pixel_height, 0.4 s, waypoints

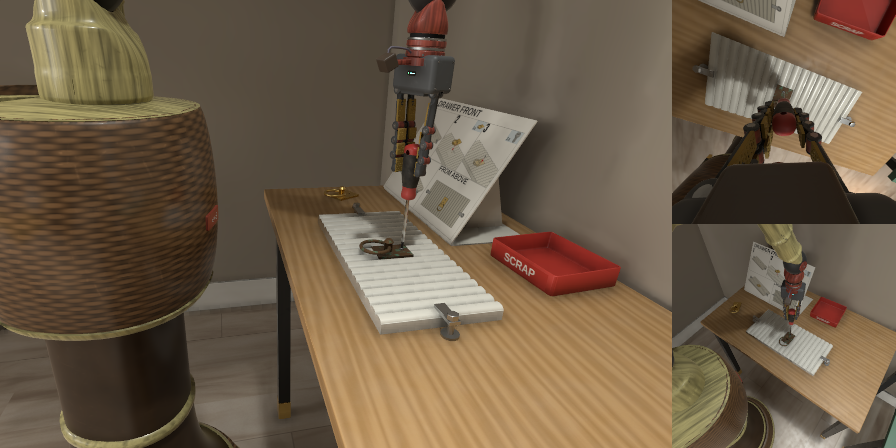R 143 177 757, -1 100 0, 60 1 -80, 31. Base. Camera 358, 2 37 93, 100 -4 0

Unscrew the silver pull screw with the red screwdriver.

R411162179501391499469 B500500500
